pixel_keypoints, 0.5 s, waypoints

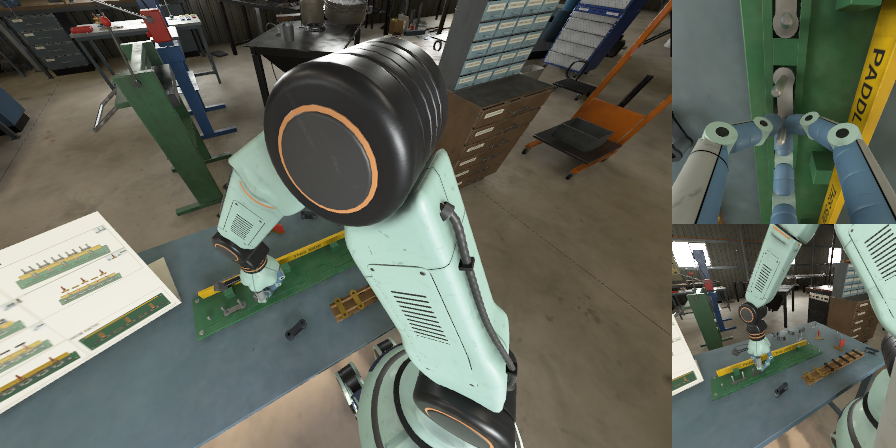R -186 180 628, 0 61 79, 1 -79 61, 2, tips 0 -10 146, 8 5 145, -7 4 145. Base. Head -28 52. Camera 643, 0 -62 -79

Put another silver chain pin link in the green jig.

R418556456431591466431584459t500507497i491495495m510494494 B500500500
